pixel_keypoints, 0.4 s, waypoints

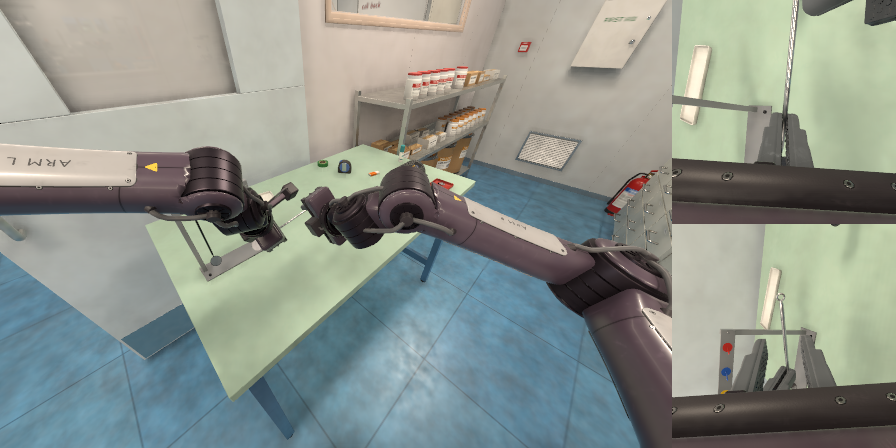R -58 -25 528, -46 -10 88, 51 78 35, 32. L -156 17 563, -1 18 98, 58 80 -14, 4. Base. Camera 1368, 0 -78 -63

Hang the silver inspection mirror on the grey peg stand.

R498488502469468500481495501 L423495498440512500436504498 B500500500
